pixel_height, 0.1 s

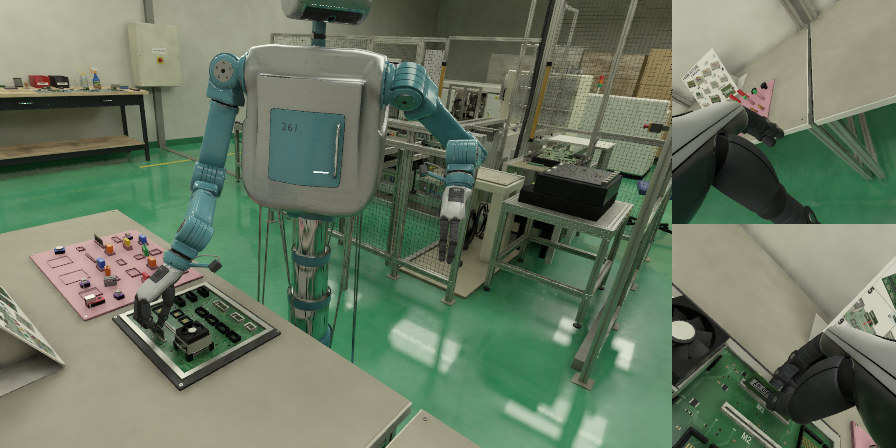R -372 591 782, -5 100 -6, -65 -8 -76, 0, tips 15 41 124, 23 54 125, 6 54 125. L 274 392 863, 0 100 0, 20 0 98, 96, tips 15 12 123, 21 -106 124, 4 -106 125. Base. Camera 622, 2 38 93, 100 -6 0

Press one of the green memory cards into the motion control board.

R156325026t504532484i497484493m499485492 B500500500
